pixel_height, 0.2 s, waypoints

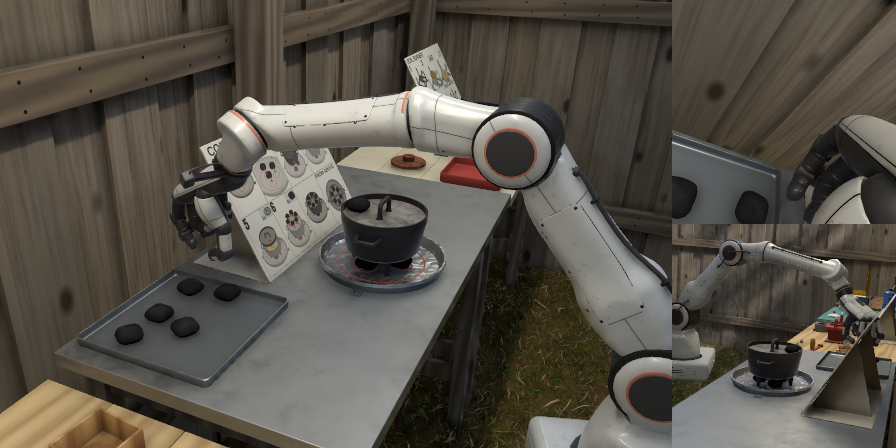R -234 537 1028, 2 100 0, -72 2 70, 29, tips 24 31 155, 23 101 157, 9 62 105, -14 57 94, -30 55 84. Base. Camera 638, 1 42 91, 100 -2 0

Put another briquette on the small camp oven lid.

R190274041500487503501t500500500i500499500m500500499r500500500l500500500 B500500500
